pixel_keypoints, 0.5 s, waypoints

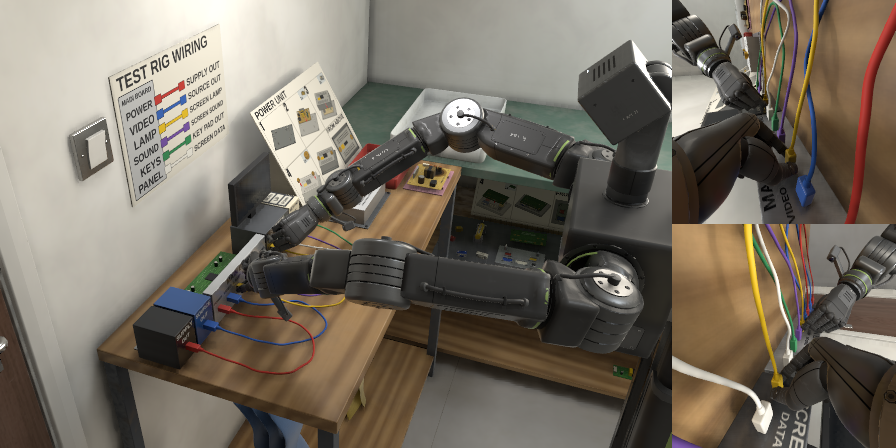R -135 51 1459, -71 40 58, -38 48 -79, 2, tips 12 28 104, 13 48 106, 6 38 53, -9 36 47, -18 35 43. L -191 127 1334, -71 41 58, -37 48 -79, 2, tips 13 -29 104, 13 -49 106, 5 -38 53, -8 -37 47, -18 -35 43. Base. Camera 851, 1 -85 -53

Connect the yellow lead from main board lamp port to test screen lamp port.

R476500500443527502437537498t500494500i500507500m500500502r500500501l501500501 L445558500403597498410585503t500506500i499493500m500500501r500501501l500500500 B500500500
